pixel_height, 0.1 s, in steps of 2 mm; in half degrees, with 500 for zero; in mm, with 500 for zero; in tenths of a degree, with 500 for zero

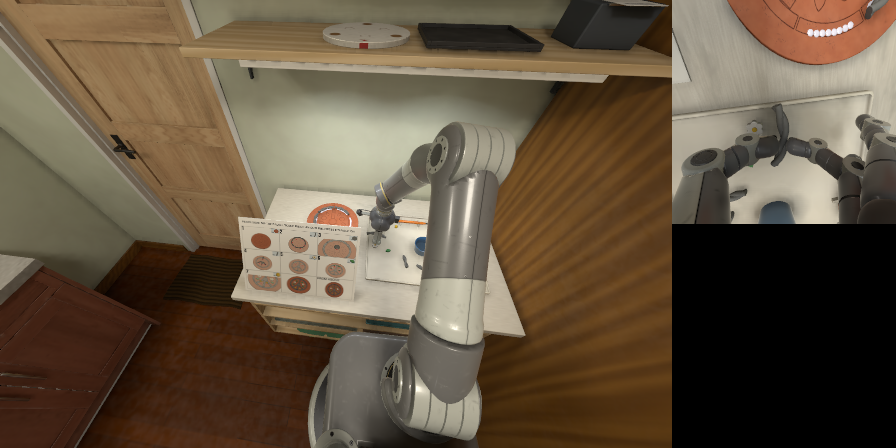R 186 794 595, 3 99 13, 28 -13 95, 7, tips 0 -18 158, 30 100 173, 0 13 160, -30 100 173. Base. Camera 1702, 0 77 63, 100 0 0

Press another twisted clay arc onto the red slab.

R371229454500534500493t500502498i500500500m500495498r500500500
